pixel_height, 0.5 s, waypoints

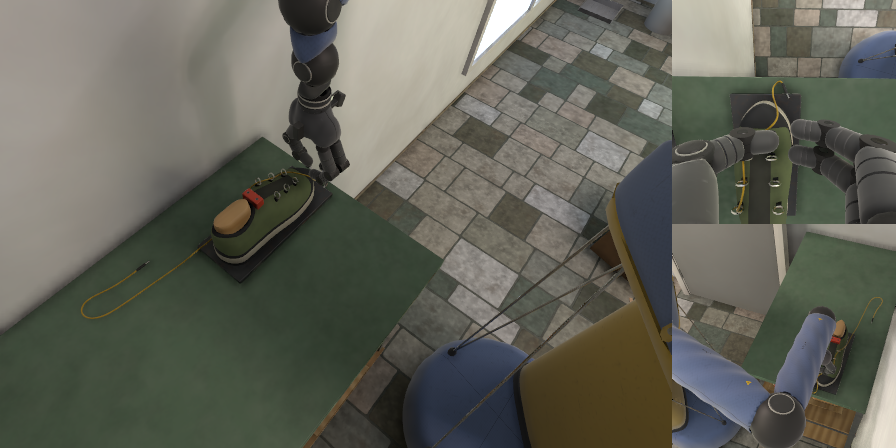R -13 685 580, 0 100 -1, 74 0 -67, 11, tips 0 -17 158, 15 16 160, -15 16 160. Base. Camera 792, 4 84 54, 100 -5 0

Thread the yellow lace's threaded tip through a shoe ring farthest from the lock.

R317164103498410506501t500500500i500500500m500500500
